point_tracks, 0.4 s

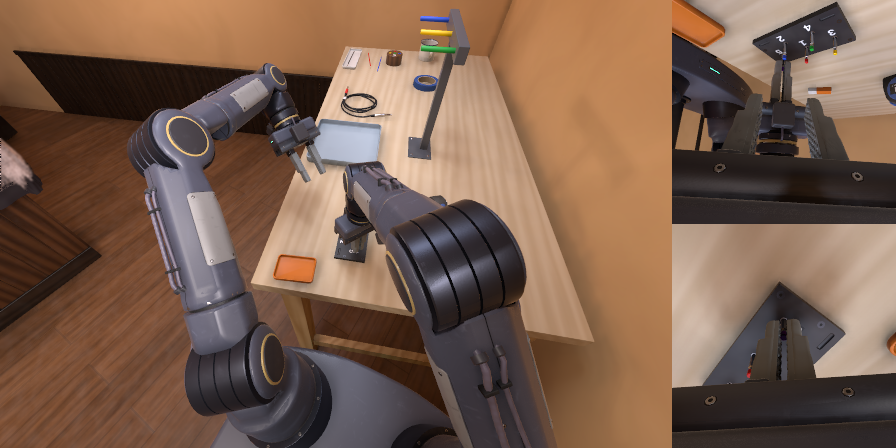R 54 55 706, 0 62 79, -85 42 -33, 5. L -55 -125 685, 46 86 22, 76 -51 40, 36. Camera 627, 0 -62 -79
0: (359.9, 214.3, 0.612)
1: (360.4, 242.6, 0.710)
2: (352.4, 247.0, 0.702)
10: (288.5, 126.3, 0.658)
11: (321.5, 167.3, 0.696)
12: (303.5, 177.2, 0.674)

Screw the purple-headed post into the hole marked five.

0: (359.9, 214.6, 0.612)
1: (362.4, 242.2, 0.712)
2: (350.5, 248.0, 0.701)
